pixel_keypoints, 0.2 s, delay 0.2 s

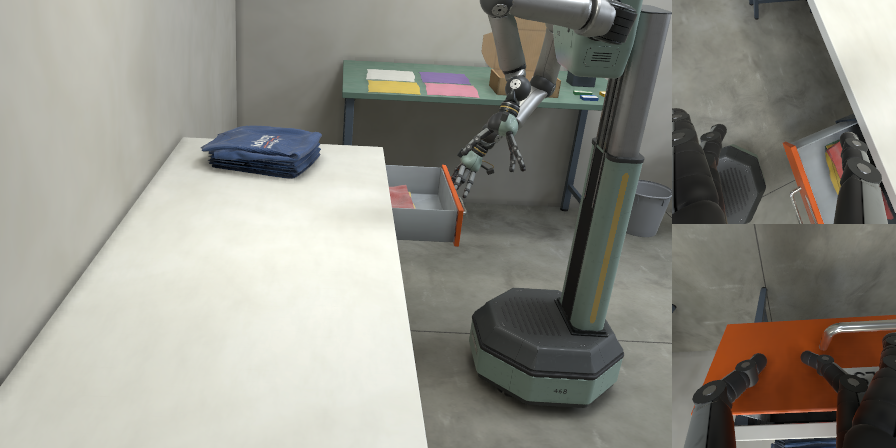R 436 -146 2568, -53 77 35, 0 42 -91, 38, tips 0 -29 145, 23 102 129, 0 27 147, -23 103 128. L 465 -198 2101, -39 92 -4, -88 -36 30, 126, tips 0 76 145, 23 -101 130, 0 -74 147, -23 -103 129. Base. Camera 1625, 5 -91 -41

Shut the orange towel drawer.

R623400499602435498604442502t500500500i500500500m500500500r500497502 L666348500t500500500i500498499m500500500r500500501 B500500500
